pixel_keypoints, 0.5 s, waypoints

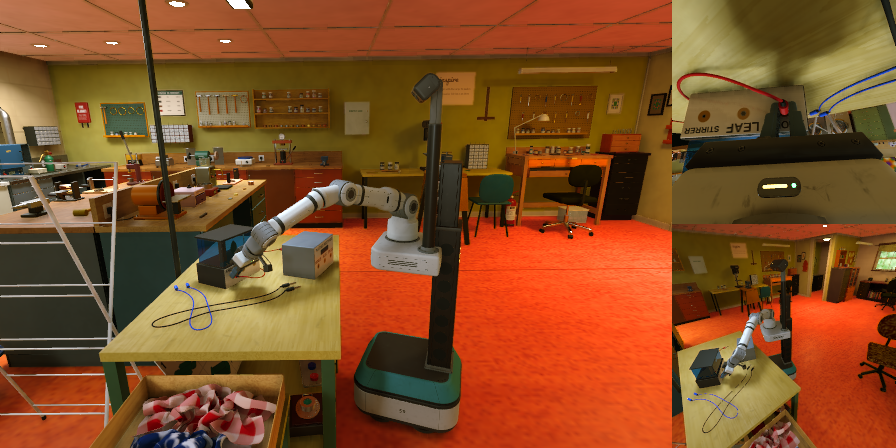R -369 182 1332, -57 65 49, -46 24 -86, 12. Base. Camera 569, -1 -97 -26

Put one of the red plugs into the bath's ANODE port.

R414543500404569505395577495 B500500500
